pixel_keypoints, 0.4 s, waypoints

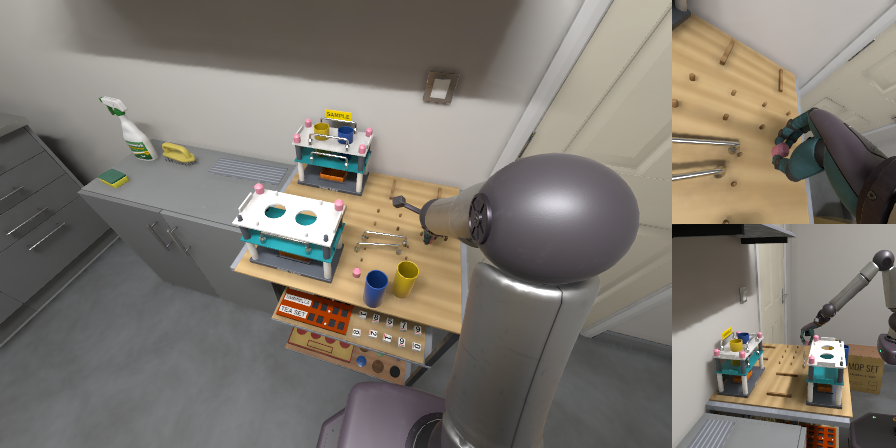R 274 39 774, 2 64 77, 60 -62 50, 14, tips 16 31 124, 24 59 125, 5 60 125, -10 40 60, -21 39 55. Base. Camera 1517, 0 -66 -75

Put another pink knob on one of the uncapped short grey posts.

R611422361596480381598474373t500510497i499495498m500495498r500501497l500501498
